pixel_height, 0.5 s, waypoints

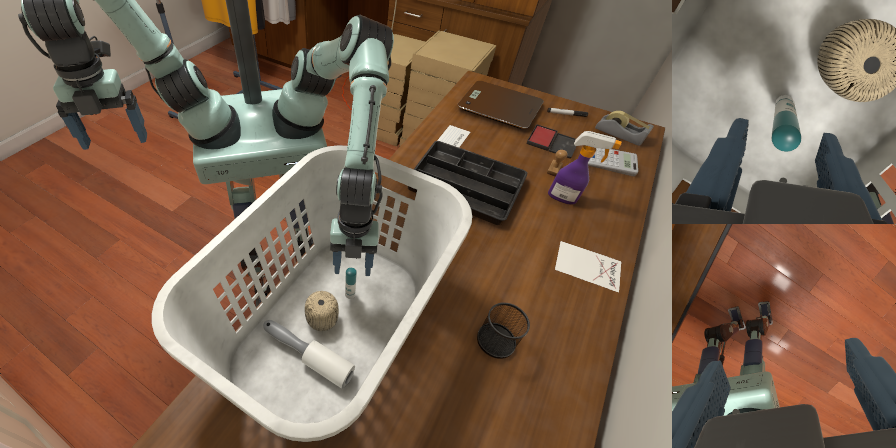R -426 482 652, 0 100 0, -98 0 -20, 94. L 36 747 538, -1 100 -9, -100 0 8, 56. Camera 865, 0 75 67, 100 0 0

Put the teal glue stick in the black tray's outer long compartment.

R112136383 L350279070500499500500
